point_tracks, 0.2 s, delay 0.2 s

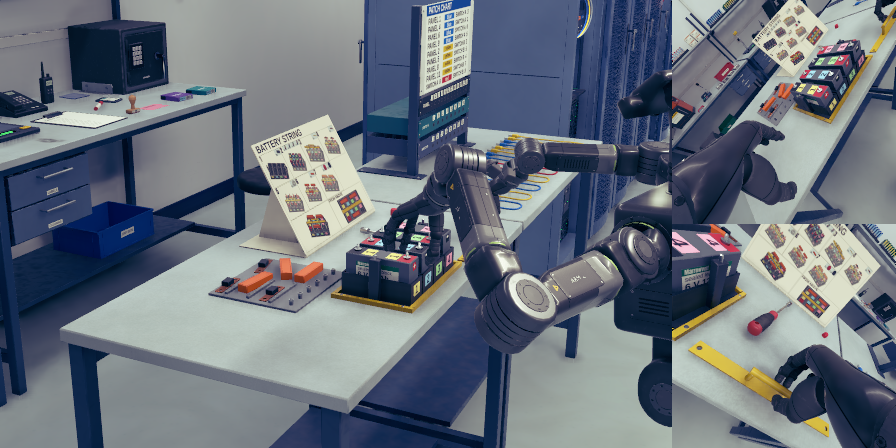R 370 9 2366, -1 95 31, -90 -14 42, 15, tips 15 31 124, 24 61 126, 6 62 125, -10 40 66, -22 39 60. L 157 55 1733, -1 94 33, 61 27 -74, 76, tips 10 -18 125, 21 -102 125, 4 -115 124, -13 -111 121, -28 -80 109. Base. Camera 792, 0 -95 -31
0: (483.6, 180.7, 2.329)
1: (487.8, 227.4, 2.358)
2: (474.3, 225.4, 2.373)
3: (0.015, 0.031, 0.124)
4: (0.024, 0.061, 0.126)
5: (0.006, 0.062, 0.125)
6: (-0.010, 0.040, 0.066)
7: (-0.022, 0.039, 0.060)
10: (422.1, 191.0, 1.694)
11: (437.4, 260.4, 1.697)
12: (402.3, 245.5, 1.769)
13: (0.010, -0.018, 0.125)
14: (0.021, -0.102, 0.125)
15: (0.004, -0.115, 0.124)
16: (-0.013, -0.111, 0.121)
17: (-0.028, -0.080, 0.109)
base: (0.000, 0.000, 0.000)

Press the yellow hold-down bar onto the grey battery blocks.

0: (483.6, 180.7, 2.329)
1: (485.8, 227.1, 2.360)
2: (476.2, 225.6, 2.371)
3: (0.015, 0.036, 0.124)
4: (0.024, 0.057, 0.126)
5: (0.006, 0.055, 0.125)
7: (-0.021, 0.039, 0.060)
13: (0.010, -0.018, 0.126)
14: (0.021, -0.104, 0.125)
